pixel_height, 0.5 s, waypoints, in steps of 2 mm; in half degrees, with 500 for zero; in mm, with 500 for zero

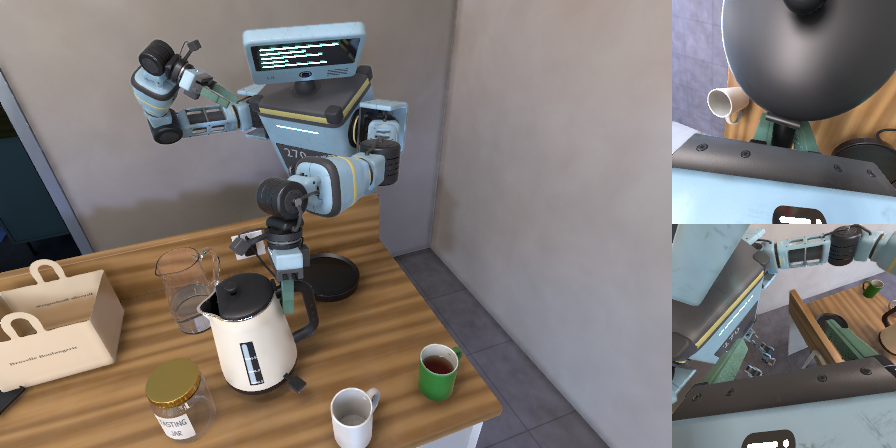R -312 297 1075, 83 56 -7, 4 -18 -98, 110. L -123 538 529, -5 95 -31, -31 28 91, 23. Camera 1626, -3 56 83, 100 5 0

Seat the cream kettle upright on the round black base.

R228100665 L286297550499500503477
